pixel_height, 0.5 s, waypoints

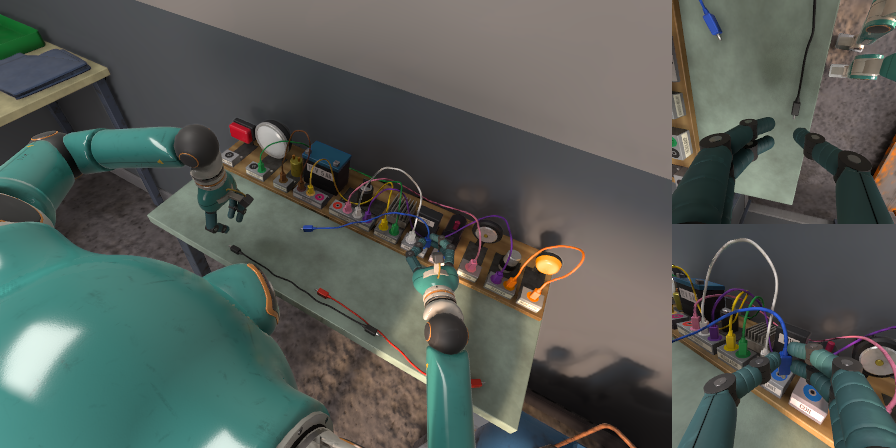R 238 638 478, 7 18 98, 97 -22 -3, 6, tips 0 -11 144, 12 12 146, -12 13 147. L -212 625 514, 3 99 12, -44 12 -89, 20, tips 0 19 146, 12 -18 147, -12 -18 147. Base. Camera 729, 4 77 64, 100 -5 0

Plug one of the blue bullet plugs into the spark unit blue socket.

R426235084512502512494t500508497i500494498m500490496 L225222104492510514501t500500500i500500500m500500500 B500500500
